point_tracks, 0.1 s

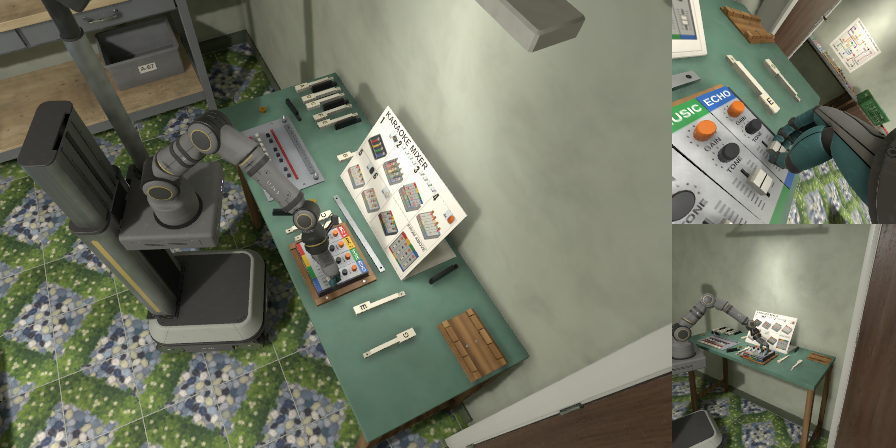R -14 151 1294, 1 52 86, 46 76 -46, 10, tips 12 28 104, 20 50 105, 5 50 105. Base. Camera 1247, 1 -51 -86
0: (329.4, 257.1, 1.192)
1: (327.7, 272.3, 1.301)
2: (332.5, 280.8, 1.287)
3: (0.012, 0.028, 0.104)
4: (0.020, 0.050, 0.105)
5: (0.005, 0.050, 0.105)
base: (0.000, 0.000, 0.000)

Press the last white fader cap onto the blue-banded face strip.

0: (329.5, 256.8, 1.190)
1: (327.5, 271.6, 1.300)
2: (332.6, 280.7, 1.286)
3: (0.012, 0.027, 0.104)
4: (0.019, 0.052, 0.105)
5: (0.005, 0.052, 0.105)
